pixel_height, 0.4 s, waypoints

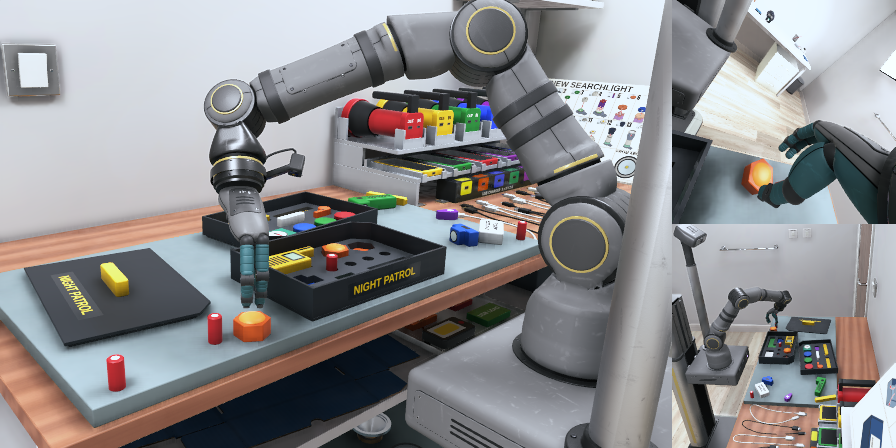R -87 277 660, 0 100 0, 20 0 -98, 48, tips 13 9 105, 18 70 106, 3 70 105. Base. Camera 360, 1 29 96, 100 -4 0

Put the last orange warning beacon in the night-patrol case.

R252312049500500500500t500501500i500500500m500499500 B500500500
